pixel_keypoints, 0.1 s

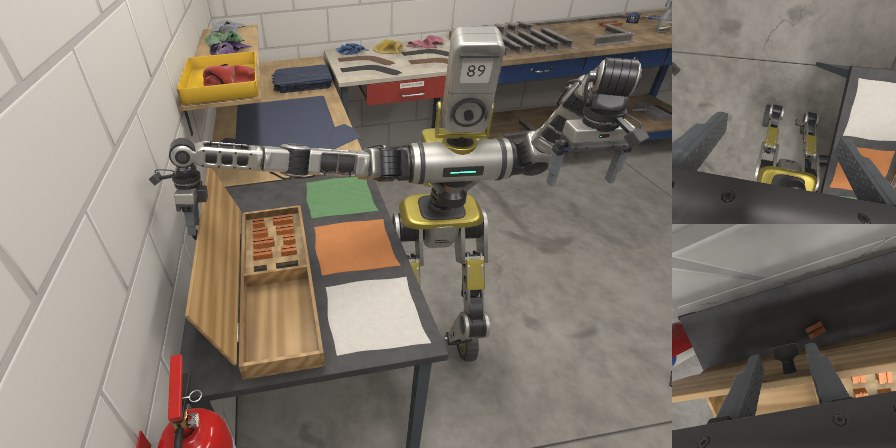R -385 5 1172, -3 87 49, -10 -49 87, 44. L 506 -96 893, 5 78 62, -100 5 2, 110. Base. Camera 1793, -5 -78 -62

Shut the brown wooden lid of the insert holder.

R352443502 L761349500711432500774427500 B500500500
